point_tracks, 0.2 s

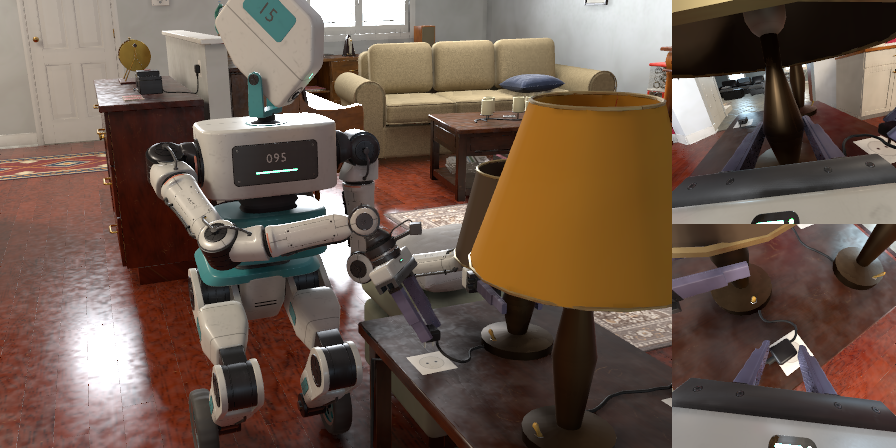R 190 214 1435, 51 86 4, -39 28 -88, 53. L 384 168 1467, 20 33 -92, -98 9 -19, 69. Camera 697, -3 -96 -30
0: (398.2, 277.6, 1.430)
1: (432.8, 320.8, 1.467)
2: (422.9, 335.4, 1.403)
10: (495.3, 280.0, 1.577)
11: (499.2, 305.8, 1.459)
12: (538.7, 301.2, 1.475)

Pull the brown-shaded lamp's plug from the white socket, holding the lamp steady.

0: (394.9, 274.6, 1.454)
1: (428.3, 318.1, 1.487)
2: (419.7, 330.4, 1.432)
10: (495.3, 279.9, 1.578)
11: (502.1, 305.4, 1.460)
12: (536.1, 301.5, 1.474)
